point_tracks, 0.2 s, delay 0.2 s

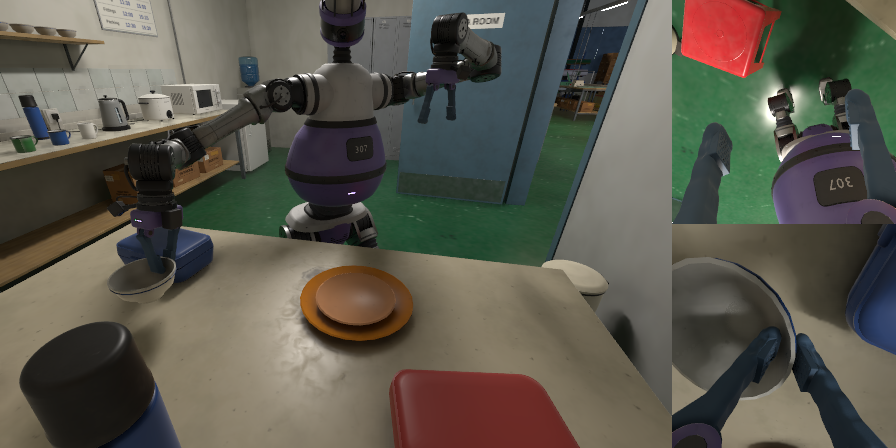R -360 84 642, -6 96 26, 30 -23 93, 8. L 285 -299 866, 0 90 44, -85 24 -47, 100. Camera 454, 0 -90 -44
0: (156.5, 207.2, 0.611)
1: (156.0, 266.1, 0.629)
2: (167.2, 261.3, 0.655)
10: (443.1, 68.6, 0.813)
11: (421.2, 118.0, 0.837)
12: (450.8, 114.9, 0.894)

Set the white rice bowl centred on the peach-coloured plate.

0: (195.1, 202.1, 0.614)
1: (196.6, 260.4, 0.635)
2: (202.8, 257.0, 0.654)
10: (443.2, 68.6, 0.813)
11: (421.3, 118.0, 0.838)
12: (450.9, 114.9, 0.894)
